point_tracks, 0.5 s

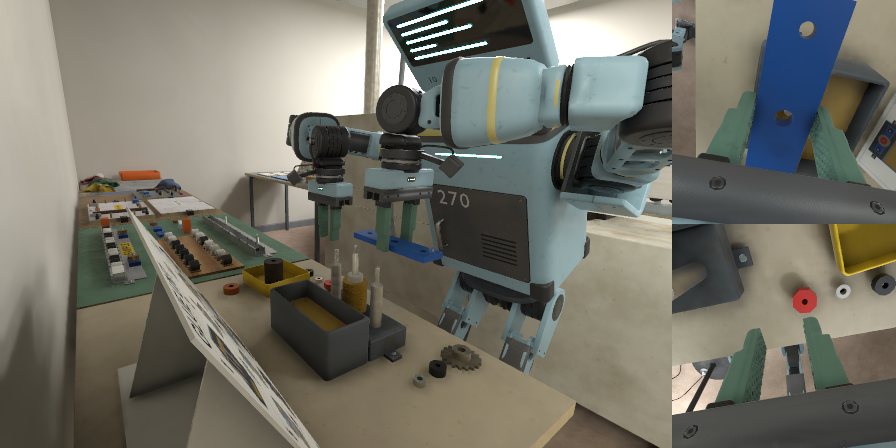R -16 22 804, -1 97 23, -60 -19 78, 32. L 99 29 578, -4 97 24, -81 11 -57, 44. Base. Camera 369, 2 -97 -24
0: (328.6, 180.9, 0.776)
1: (334.7, 234.8, 0.784)
2: (321.7, 230.0, 0.824)
10: (399.7, 168.2, 0.549)
11: (379.7, 243.0, 0.560)
12: (407.0, 237.6, 0.596)
base: (0.000, 0.000, 0.000)

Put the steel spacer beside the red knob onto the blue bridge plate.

0: (318.7, 216.3, 0.869)
1: (324.3, 264.1, 0.877)
2: (313.1, 258.5, 0.917)
10: (359.8, 168.7, 0.613)
11: (344.7, 235.4, 0.627)
12: (366.8, 231.8, 0.657)
